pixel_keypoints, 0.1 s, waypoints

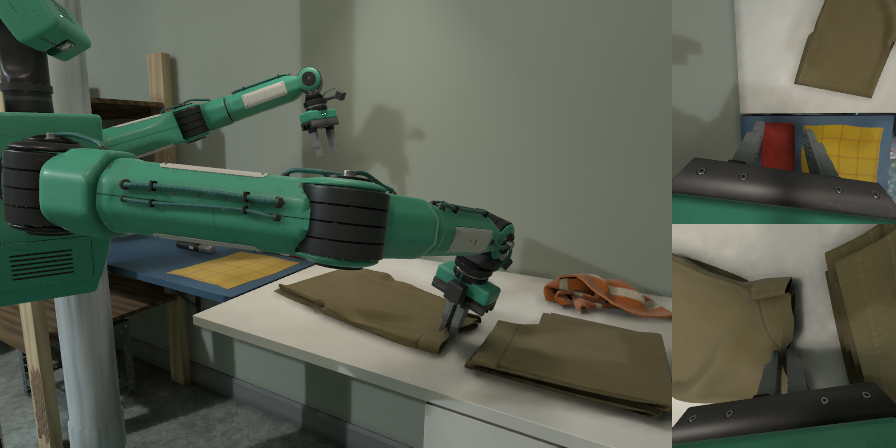R 219 203 870, -22 89 39, 68 43 -60, 8. L -27 -211 1321, 23 97 11, -68 24 -69, 50. Base. Camera 383, 0 -98 -19

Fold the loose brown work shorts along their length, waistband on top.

R630572503604645500614655504 L480331500 B500500500
